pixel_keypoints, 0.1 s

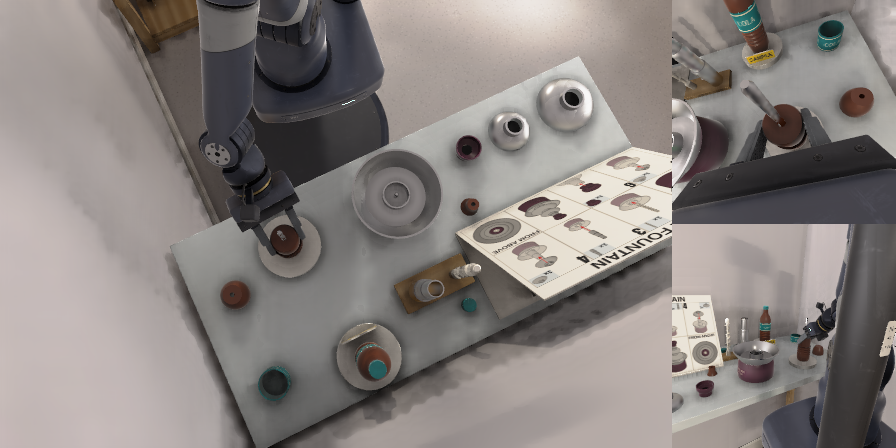R -92 29 909, 34 71 61, -87 48 -8, 49. Camera 1871, 0 -15 -99

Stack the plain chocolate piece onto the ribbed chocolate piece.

R420449500470505502427540500
